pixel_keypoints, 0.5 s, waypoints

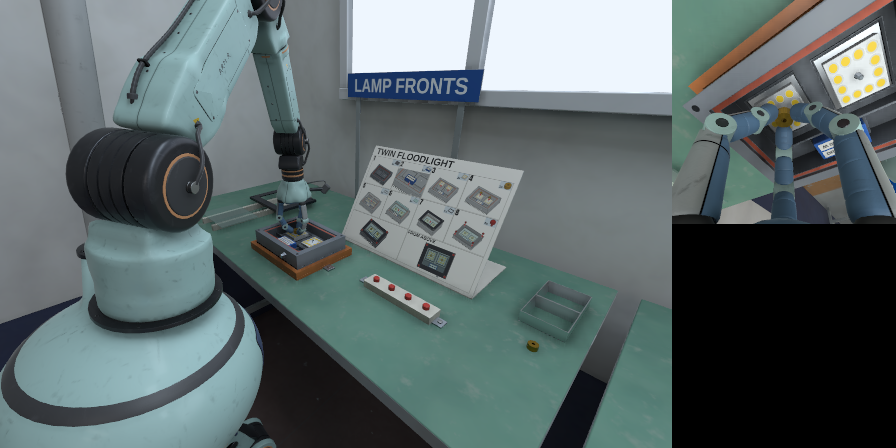R -116 12 931, 1 91 42, -35 40 -85, 15, tips 0 -15 147, 14 8 148, -13 8 147. Base. Camera 450, -1 -91 -41

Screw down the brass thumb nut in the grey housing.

R457446500461503493458507508t500513493i484491490m515491491
